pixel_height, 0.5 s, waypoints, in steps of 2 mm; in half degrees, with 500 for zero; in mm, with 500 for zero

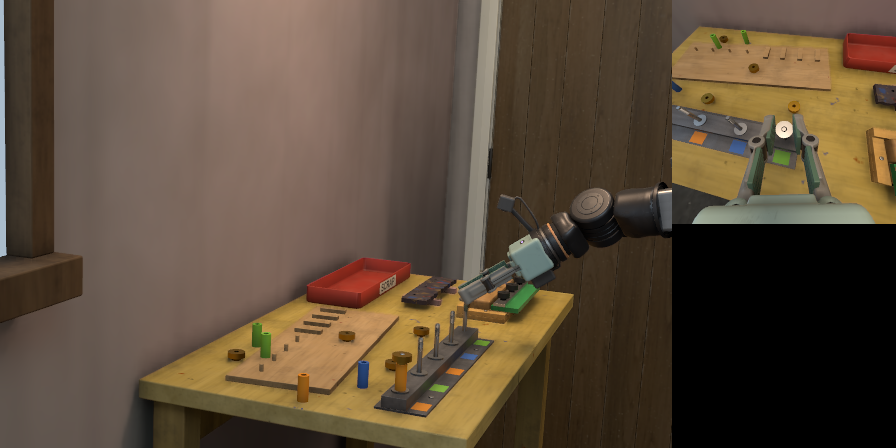R 228 360 1555, -81 57 11, 13 0 99, 22. Camera 1220, 1 17 99, 100 -4 0

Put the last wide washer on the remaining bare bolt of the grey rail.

R467318408500501499490
